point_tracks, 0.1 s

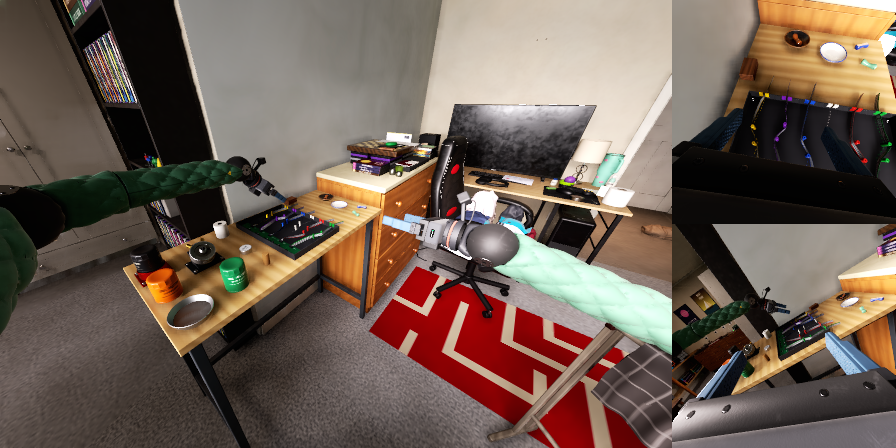R 167 -13 591, -73 -27 63, 67 -7 74, 110. L -270 -128 978, 37 32 87, 78 40 -48, 110. Camera 1339, 0 -88 -48
0: (445.7, 231.5, 0.515)
1: (386.1, 219.8, 0.543)
2: (408.9, 216.9, 0.639)
10: (254.5, 180.2, 0.874)
11: (283.1, 198.9, 0.947)
12: (263.9, 188.7, 1.010)

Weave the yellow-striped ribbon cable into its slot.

0: (445.6, 231.6, 0.515)
1: (385.9, 219.8, 0.543)
2: (408.8, 217.0, 0.639)
10: (245.4, 173.9, 0.821)
11: (276.8, 194.5, 0.888)
12: (258.0, 184.9, 0.957)
